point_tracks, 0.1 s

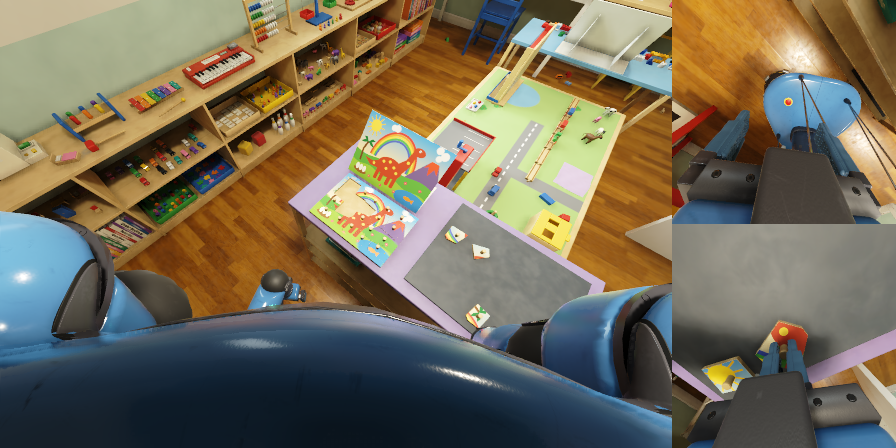R 674 337 692, 0 46 89, 89 -41 21, 12. L -169 266 823, 0 46 89, 99 10 -5, 94. Base. Camera 1580, 0 -46 -89
0: (592.8, 331.2, 0.585)
1: (549.5, 334.9, 0.689)
2: (556.6, 329.5, 0.696)
10: (282.2, 288.9, 0.717)
11: (304.3, 297.1, 0.821)
12: (273.8, 293.6, 0.826)
base: (0.000, 0.000, 0.000)

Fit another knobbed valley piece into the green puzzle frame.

0: (593.1, 331.2, 0.584)
1: (551.0, 333.8, 0.688)
2: (555.4, 330.4, 0.693)
